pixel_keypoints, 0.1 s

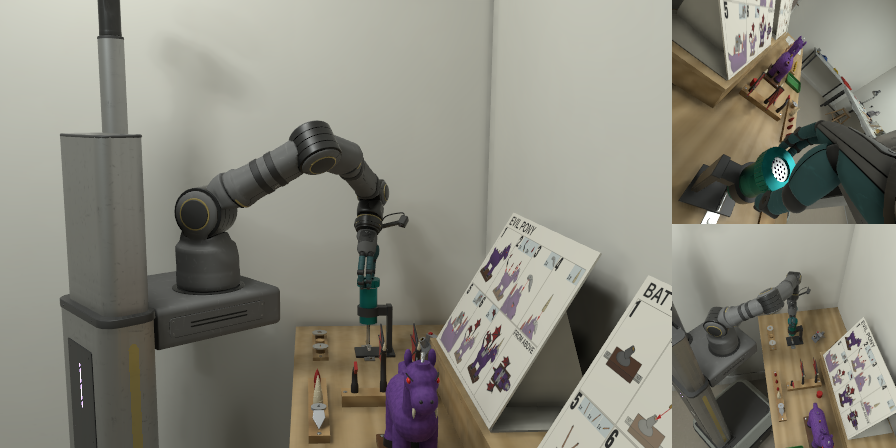R 74 128 1587, 0 99 16, -25 15 -96, 56, tips 13 5 104, 20 74 105, 5 74 105. Base. Camera 540, 0 -99 -15

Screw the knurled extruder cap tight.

R532504500524576501539588499t500500500i500500500m500500500 B500500500
